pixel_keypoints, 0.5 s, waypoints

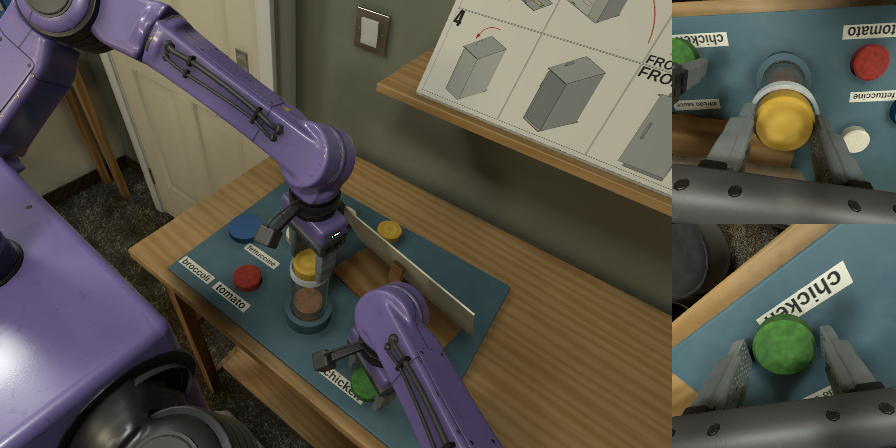R 55 259 655, -8 68 73, -48 -66 57, 66. L -40 59 637, -8 68 73, -64 -60 49, 53. Base. Camera 682, 7 -68 -73

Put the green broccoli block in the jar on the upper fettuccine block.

R542683501544765504520702498 L477475502462534500488574503 B500500500
